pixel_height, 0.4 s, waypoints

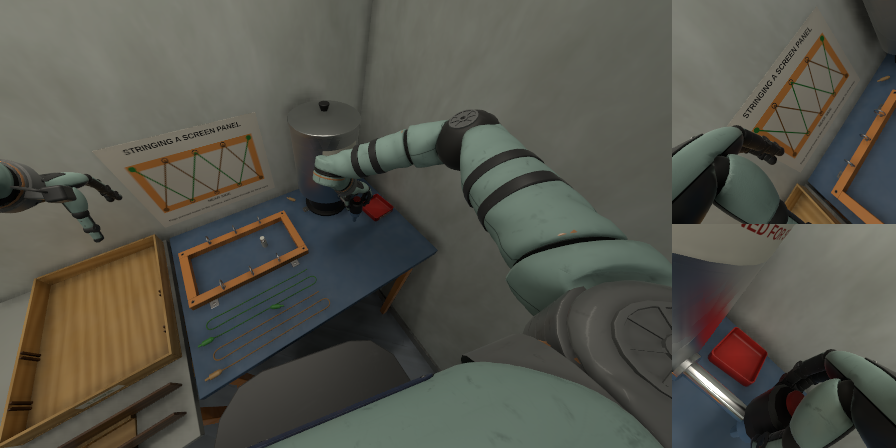R 73 517 488, 1 100 1, 89 -1 45, 39, tips 13 12 105, 20 63 106, 6 64 106. L -412 315 265, 0 100 0, 30 0 -95, 81, tips 13 10 103, 18 -89 104, 3 -90 105. Head -17 49. Camera 671, 1 78 62, 100 -2 0

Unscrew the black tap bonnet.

R356203154500406500482t501522495i499491498m499489496 L105214356
